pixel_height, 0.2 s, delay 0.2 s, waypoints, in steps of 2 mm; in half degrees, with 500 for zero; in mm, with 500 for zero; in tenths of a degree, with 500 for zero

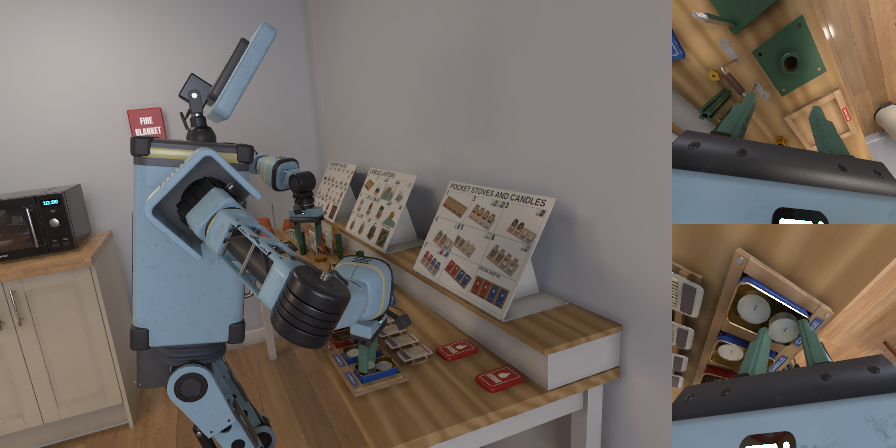R 15 538 896, -13 99 6, -44 0 -90, 36. L -134 398 1467, 0 100 -1, -90 0 44, 67. Base. Camera 1386, -2 23 97, 99 10 0

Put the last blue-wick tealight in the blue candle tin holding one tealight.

R366361424500500499510 L308241494 B500500500
